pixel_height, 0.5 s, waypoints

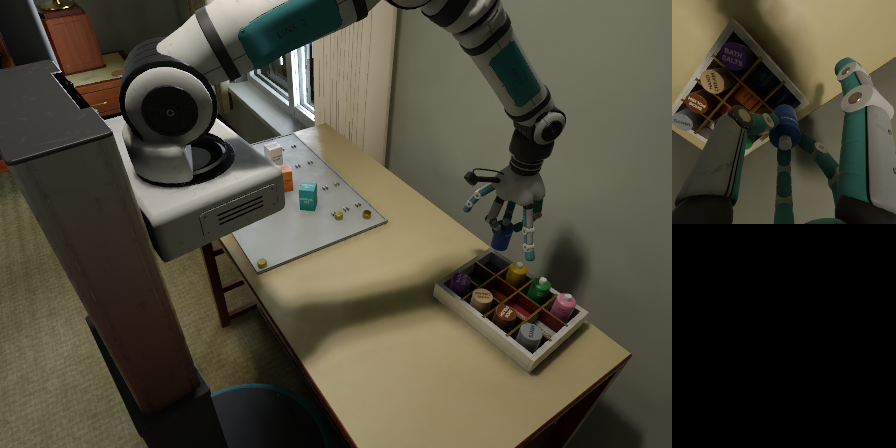R 374 638 759, 0 100 0, 87 0 50, 32, tips 0 -24 146, 90 -29 145, 15 20 146, -14 19 146, -95 -31 143. Base. Camera 799, 0 64 77, 100 0 0

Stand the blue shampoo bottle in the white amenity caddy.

R498243107500500500486t501515492i500500500m492486492r507490494l495499496
